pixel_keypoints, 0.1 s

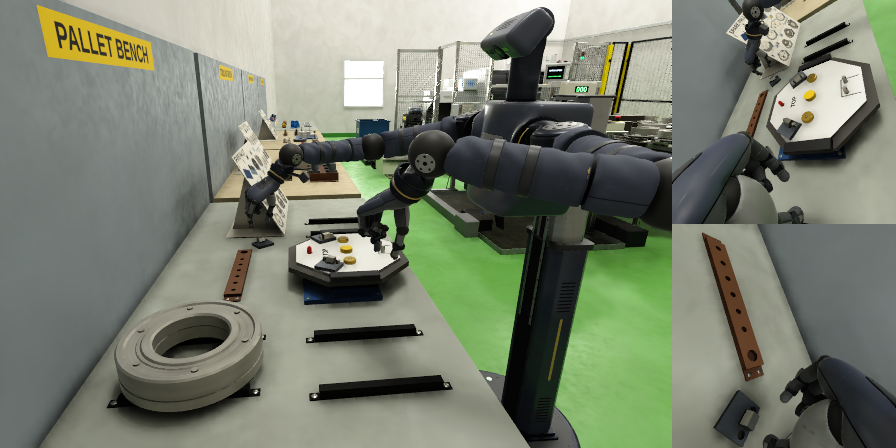R -235 -10 1225, -15 86 49, -76 22 -61, 23, tips 15 20 124, 15 73 125, 6 44 75, -10 40 66, -21 39 60. L 95 47 762, 0 94 33, 63 25 -74, 17, tips 15 -24 124, 16 -69 126, 6 -43 74, -10 -40 66, -21 -39 60. Base. Camera 463, 0 -95 -32

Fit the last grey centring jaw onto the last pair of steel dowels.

R426442500430493503416497498t500500500i500500500r500500500l500501499 L551444500556540497540531503t500500500i500500500m500500500r500500499l500499500 B500500500
